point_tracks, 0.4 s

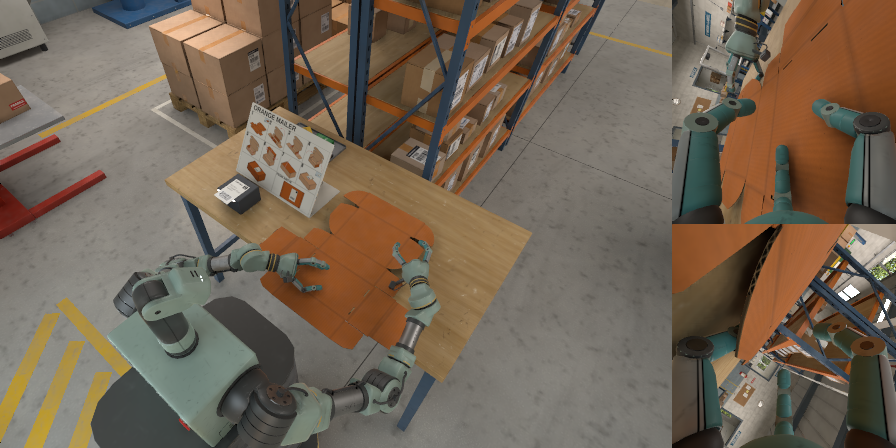R 253 89 1353, -4 -62 79, -9 -78 -62, 74, tips 0 -46 147, 39 23 146, -39 22 146. L -49 167 1320, 95 25 20, -21 96 -19, 73, tips 0 44 146, 39 -22 147, -37 -24 147. Base. Camera 1952, 1 -64 -76
0: (415.5, 274.0, 1.258)
1: (408.3, 258.9, 1.382)
2: (409.0, 238.6, 1.324)
3: (0.000, -0.046, 0.147)
4: (0.039, 0.023, 0.146)
5: (-0.039, 0.022, 0.146)
10: (285.6, 264.8, 1.296)
11: (317.3, 286.6, 1.311)
12: (323.3, 259.4, 1.329)
13: (0.000, 0.044, 0.146)
14: (0.039, -0.022, 0.147)
15: (-0.037, -0.024, 0.147)
base: (0.000, 0.000, 0.000)

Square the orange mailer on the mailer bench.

0: (415.8, 275.1, 1.255)
1: (408.2, 258.3, 1.377)
2: (407.4, 238.8, 1.315)
3: (0.000, -0.046, 0.146)
10: (285.9, 265.4, 1.300)
11: (317.4, 287.4, 1.316)
12: (323.6, 259.9, 1.334)
13: (0.000, 0.045, 0.147)
15: (-0.041, -0.021, 0.147)
